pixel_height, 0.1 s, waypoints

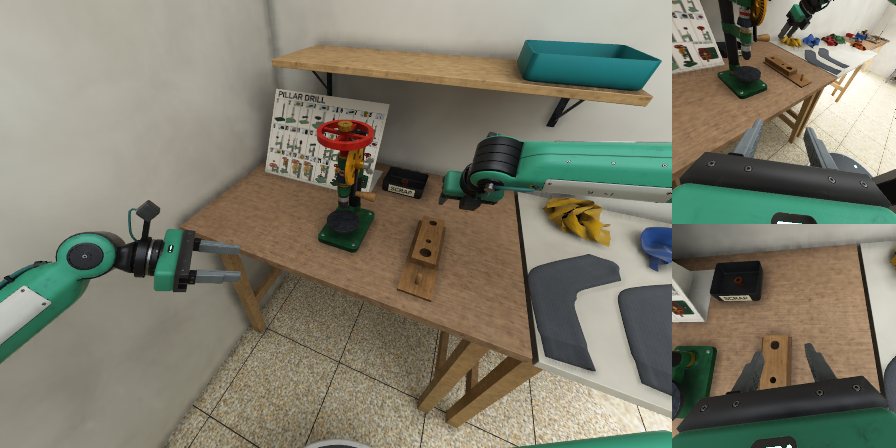R 300 392 512, 13 82 56, 97 1 -24, 60. L -202 399 327, 87 42 26, 28 -1 -96, 60. Head -5 42. Camera 534, 0 67 74, 100 0 0

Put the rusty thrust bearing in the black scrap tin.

done
